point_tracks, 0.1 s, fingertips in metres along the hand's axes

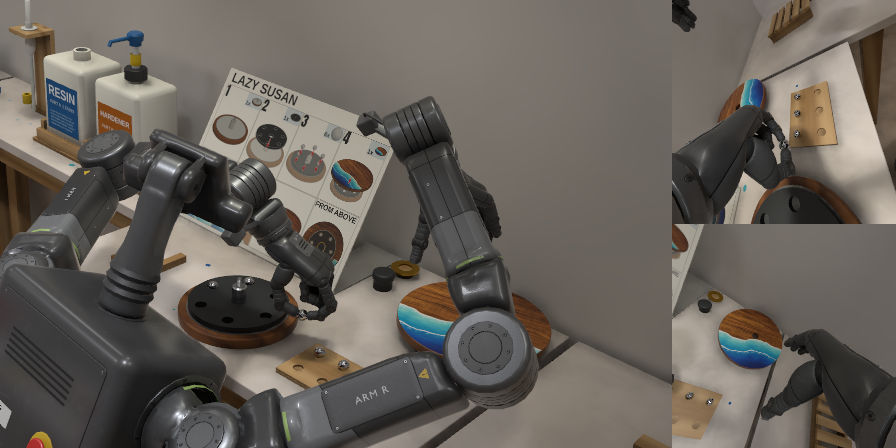R 151 27 1412, -8 89 45, 72 -26 64, 96, tips 15 -12 123, 21 106 124, 4 106 125, -13 107 122, -28 104 102. L -50 145 1557, -6 89 45, -96 -18 21, 4, tips 18 -32 106, 18 -60 108, 6 -44 67, -10 -40 59, -21 -41 54. Camera 890, 7 -89 -45
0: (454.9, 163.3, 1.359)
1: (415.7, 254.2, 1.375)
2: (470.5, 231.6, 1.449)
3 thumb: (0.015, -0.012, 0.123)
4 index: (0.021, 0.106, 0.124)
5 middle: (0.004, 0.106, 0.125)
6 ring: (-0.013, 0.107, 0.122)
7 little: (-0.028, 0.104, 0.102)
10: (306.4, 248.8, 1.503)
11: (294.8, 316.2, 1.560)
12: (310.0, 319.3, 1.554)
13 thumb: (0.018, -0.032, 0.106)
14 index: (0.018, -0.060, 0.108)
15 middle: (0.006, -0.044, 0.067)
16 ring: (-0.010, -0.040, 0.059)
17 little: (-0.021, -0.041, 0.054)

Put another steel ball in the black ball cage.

0: (454.8, 163.1, 1.358)
1: (415.7, 254.0, 1.375)
2: (470.5, 231.4, 1.449)
10: (295.2, 223.8, 1.541)
11: (285.3, 290.6, 1.597)
12: (297.4, 293.1, 1.593)
13 thumb: (0.018, -0.037, 0.104)
14 index: (0.019, -0.053, 0.105)
15 middle: (0.006, -0.044, 0.065)
16 ring: (-0.010, -0.040, 0.058)
17 little: (-0.021, -0.041, 0.053)
